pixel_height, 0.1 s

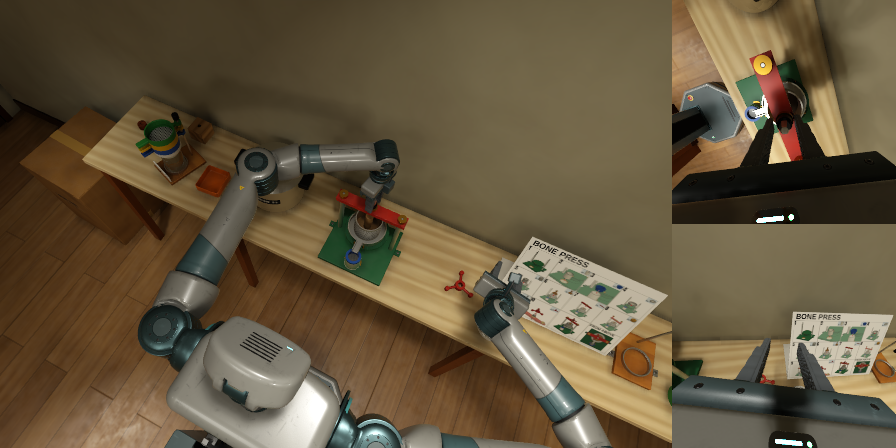R 536 1064 403, 49 57 66, 80 0 -60, 50. L 174 1143 660, 0 100 0, 61 0 80, 38. Base. Camera 1411, 4 89 45, 100 -5 0

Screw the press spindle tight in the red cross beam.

R507271347 L372203269500428500500 B500500500
